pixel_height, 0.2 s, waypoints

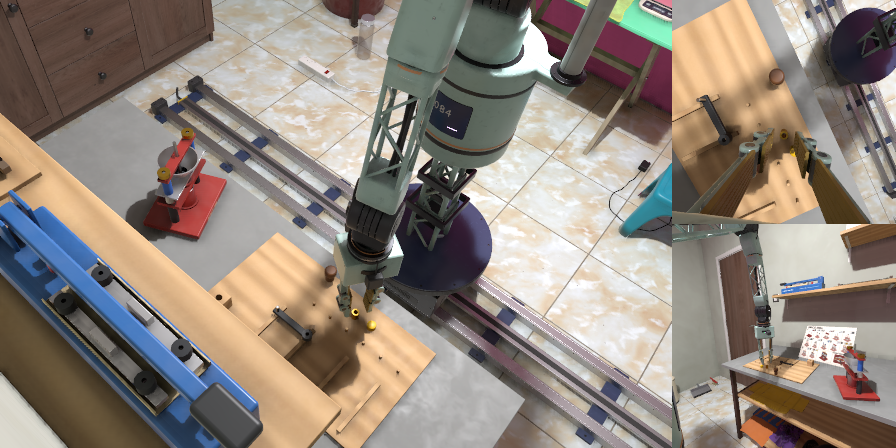R 132 1191 657, 0 100 0, 96 0 27, 40. Camera 1262, 6 80 59, 100 -7 0

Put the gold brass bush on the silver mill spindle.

R355307054500501500500
